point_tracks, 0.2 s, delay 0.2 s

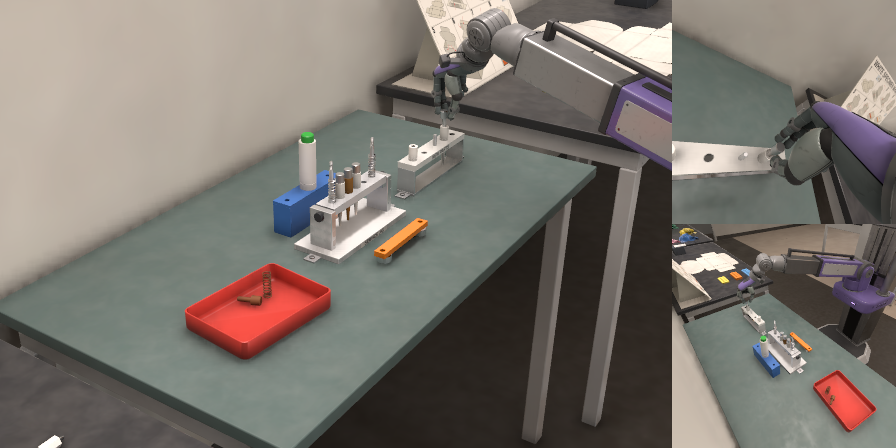R 230 -237 1933, 1 88 48, -43 -43 79, 20, tips 15 30 122, 24 65 123, 6 65 123, -8 31 78, -18 32 70. Base. Camera 824, 0 -89 -47
0: (448.2, 54.0, 1.875)
1: (450.2, 112.8, 1.917)
2: (440.2, 106.3, 1.949)
3: (0.015, 0.030, 0.122)
4: (0.024, 0.065, 0.123)
5: (0.006, 0.065, 0.123)
6: (-0.008, 0.031, 0.078)
7: (-0.018, 0.032, 0.070)
base: (0.000, 0.000, 0.000)

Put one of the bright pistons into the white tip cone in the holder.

0: (447.4, 54.2, 1.874)
1: (449.3, 112.9, 1.917)
2: (439.6, 106.6, 1.947)
3: (0.015, 0.032, 0.122)
4: (0.024, 0.063, 0.123)
5: (0.006, 0.065, 0.122)
6: (-0.008, 0.031, 0.077)
